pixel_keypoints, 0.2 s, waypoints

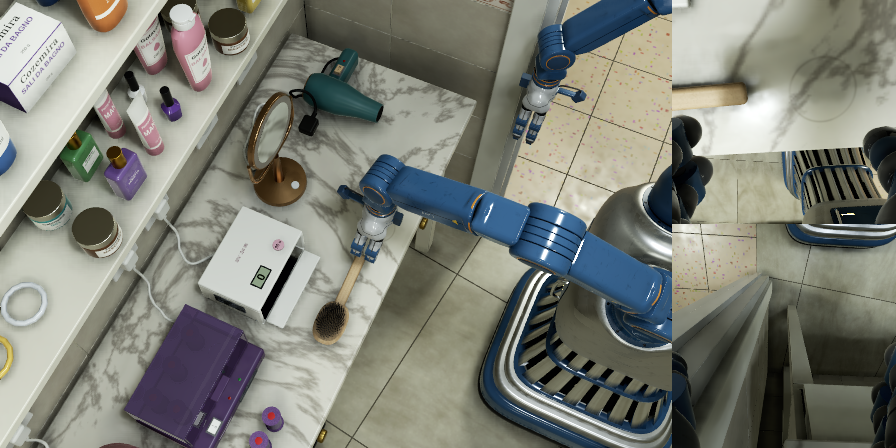R 444 -255 1810, 3 43 90, -43 82 -37, 115, tips 0 -72 116, 15 70 117, -15 70 117. L 83 8 1635, -2 38 92, 43 -83 35, 97, tips 0 61 116, 15 -59 118, -15 -59 118. Camera 1577, -3 -43 -90

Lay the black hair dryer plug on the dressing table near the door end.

R708280500 L544429516540428512522480522t500482499i500518499m500518499
